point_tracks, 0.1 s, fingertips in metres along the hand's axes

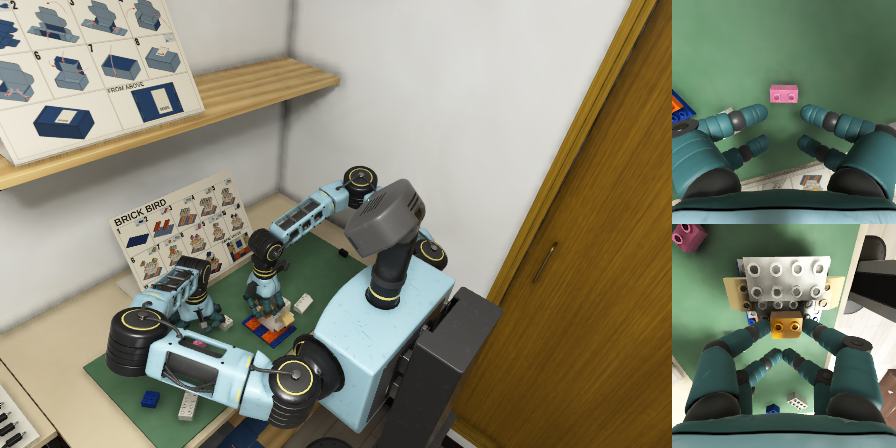R -200 234 1202, -13 82 55, 79 43 -45, 29, tips 18 -20 130, 19 25 131, -19 5 129, -19 -9 129. L -370 288 1180, -14 79 59, -88 18 -44, 28, tips 19 22 109, 19 -22 109, -19 -22 109, -19 22 109. Base. Camera 1027, 14 -79 -59
0: (263.4, 275.7, 1.136)
1: (255.3, 304.3, 1.213)
2: (268.0, 313.6, 1.191)
3 thumb: (0.018, -0.020, 0.130)
4 index: (0.019, 0.025, 0.131)
5 middle: (-0.019, 0.005, 0.129)
6 ring: (-0.019, -0.009, 0.129)
10: (194.3, 299.6, 1.109)
11: (187.6, 333.1, 1.170)
12: (205.7, 328.1, 1.191)
13 thumb: (0.019, 0.022, 0.109)
14 index: (0.019, -0.022, 0.109)
15 middle: (-0.019, -0.022, 0.109)
16 ring: (-0.019, 0.022, 0.109)
base: (0.000, 0.000, 0.000)

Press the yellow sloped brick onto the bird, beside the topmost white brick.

0: (263.9, 273.6, 1.131)
1: (254.0, 301.4, 1.212)
2: (270.1, 313.0, 1.184)
3 thumb: (0.018, -0.029, 0.131)
4 index: (0.019, 0.032, 0.131)
5 middle: (-0.019, 0.020, 0.130)
6 ring: (-0.019, -0.022, 0.130)
10: (194.8, 305.2, 1.122)
11: (188.0, 338.1, 1.182)
12: (206.0, 332.9, 1.203)
16 ring: (-0.019, 0.022, 0.108)
